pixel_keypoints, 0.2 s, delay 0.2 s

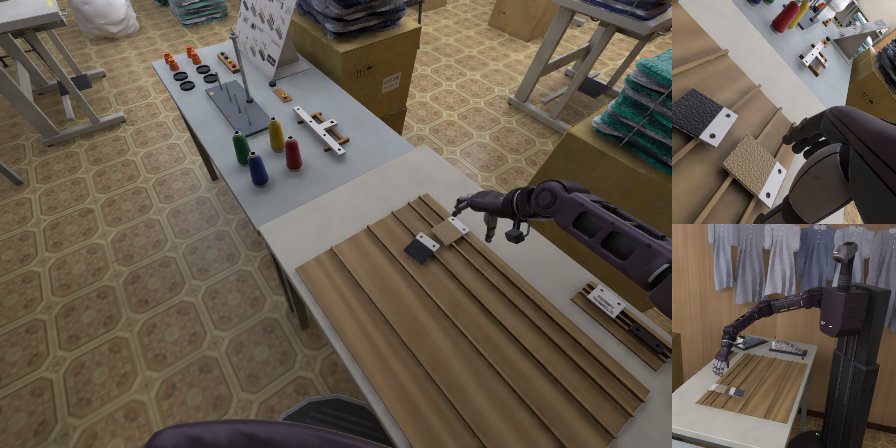R 307 2 689, 5 55 83, -60 -65 47, 77, tips 13 -6 104, 17 85 105, 3 84 105, -11 85 102, -24 84 88. Base. Head 15 54. Camera 1437, 0 -58 -81

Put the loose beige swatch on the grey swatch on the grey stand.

R627457614627522602600485595t500500500i500500500m500500500r500499500l500500500 B500500500
